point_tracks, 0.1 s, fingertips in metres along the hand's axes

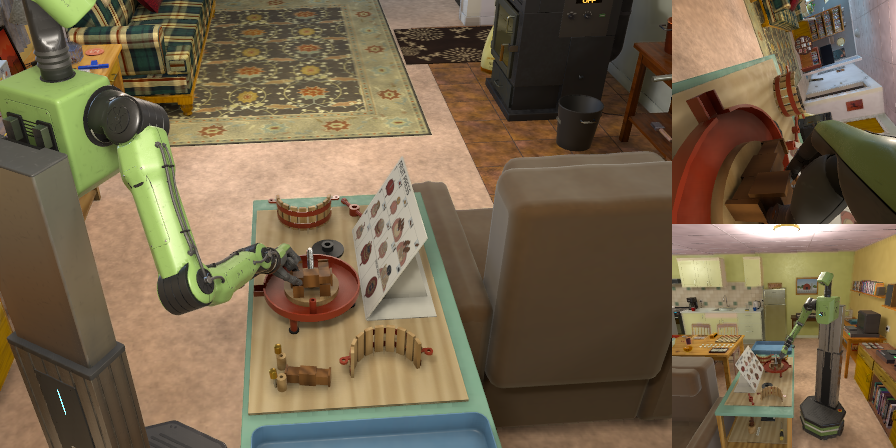R -100 137 1827, 61 56 55, -13 -62 77, 11, tips 15 28 124, 15 64 125, 7 45 63, -10 43 56. Base. Camera 1292, -1 -82 -57
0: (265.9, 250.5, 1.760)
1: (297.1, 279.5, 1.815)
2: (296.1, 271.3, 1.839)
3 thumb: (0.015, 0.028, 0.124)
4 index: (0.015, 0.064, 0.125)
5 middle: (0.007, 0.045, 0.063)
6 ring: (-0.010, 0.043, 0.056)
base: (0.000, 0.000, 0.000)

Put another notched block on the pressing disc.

0: (265.9, 250.4, 1.760)
1: (297.0, 277.9, 1.819)
2: (296.3, 272.7, 1.835)
3 thumb: (0.018, 0.051, 0.115)
4 index: (0.019, 0.041, 0.116)
